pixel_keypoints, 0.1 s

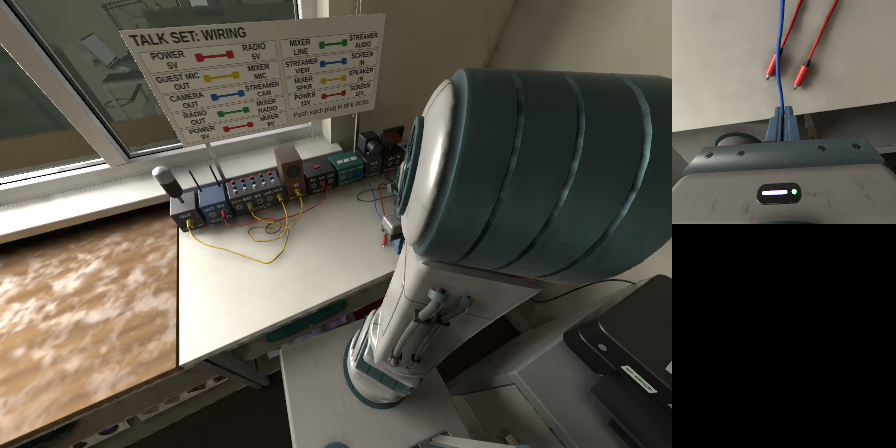R 175 67 612, 4 73 68, 94 -26 23, 2. Base. Camera 547, 0 -66 -75

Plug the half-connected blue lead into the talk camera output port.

R568462444558517456562514453 B500500500
